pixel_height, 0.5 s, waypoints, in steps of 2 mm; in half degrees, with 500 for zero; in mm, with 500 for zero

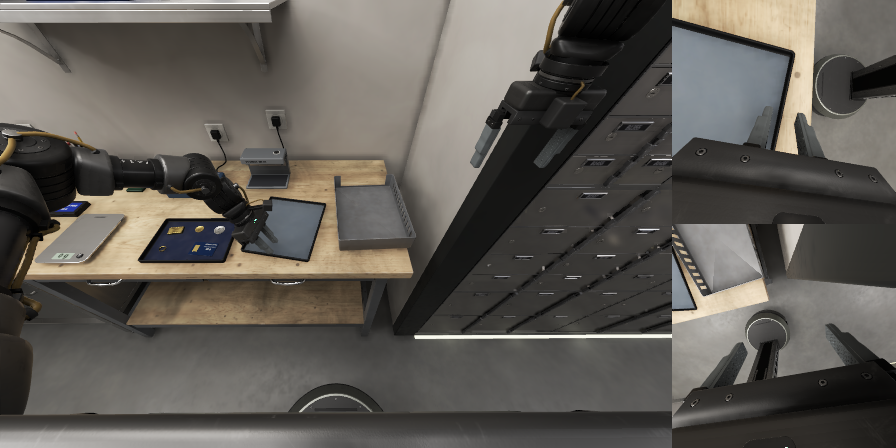R 319 226 362, 0 100 0, 100 0 0, 110. L -203 564 419, 42 91 -8, -18 0 -98, 32. Camera 1533, 0 74 67, 100 0 0

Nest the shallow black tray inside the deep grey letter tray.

L273253460500501500500
